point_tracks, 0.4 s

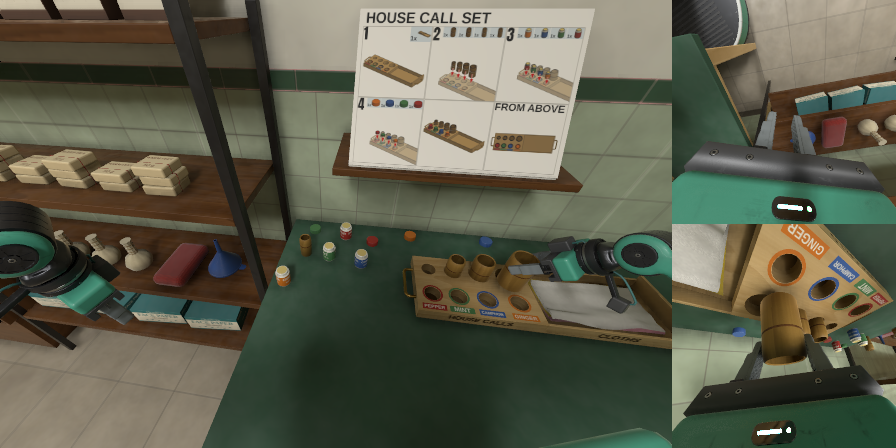R 448 96 616, -36 23 90, -84 34 -42, 57. L -389 158 460, -1 67 74, -88 -35 31, 24. Base. Head -8 40. Camera 1416, 0 -77 -64
0: (583.8, 257.4, 0.507)
1: (530.4, 256.5, 0.632)
2: (513.2, 269.7, 0.600)
10: (66.0, 276.2, 0.371)
11: (110.1, 305.5, 0.467)
12: (125.1, 316.8, 0.453)
base: (0.000, 0.000, 0.000)
head: (-0.139, 0.698)

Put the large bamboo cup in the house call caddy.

0: (578.0, 249.4, 0.538)
1: (527.6, 250.4, 0.662)
2: (512.2, 262.7, 0.630)
10: (66.3, 275.9, 0.372)
11: (110.3, 305.3, 0.467)
12: (125.3, 316.5, 0.453)
